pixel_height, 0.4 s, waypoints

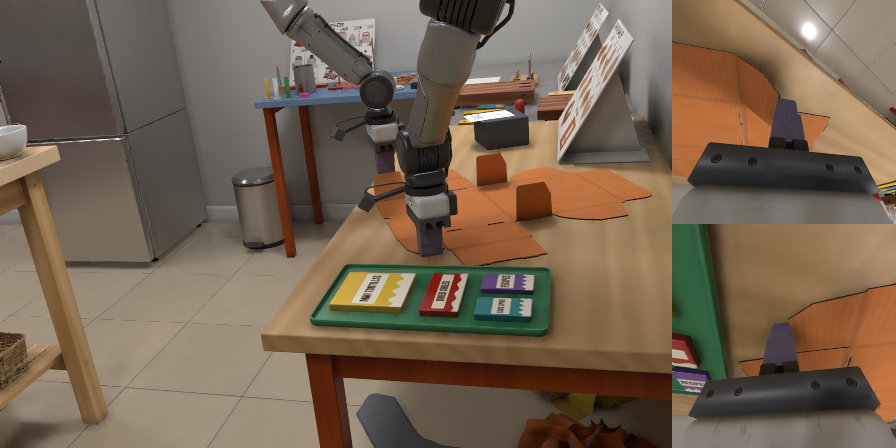R 107 457 1056, 0 100 -1, -13 1 99, 0. L 59 412 1418, 0 100 1, -13 -1 99, 0. Base. Camera 469, -4 35 94, 99 12 0

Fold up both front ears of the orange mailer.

R429246012502499500500 L390169069498500499501 B500500500
